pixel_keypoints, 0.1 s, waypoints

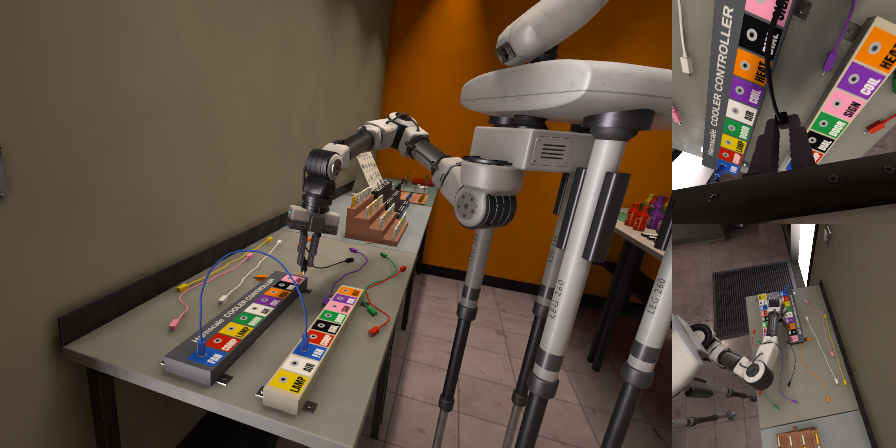R -71 85 826, -20 97 15, 94 14 32, 12. Base. Camera 449, 8 -96 -27

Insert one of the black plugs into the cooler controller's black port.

R472477485456547510466548509 B500500500
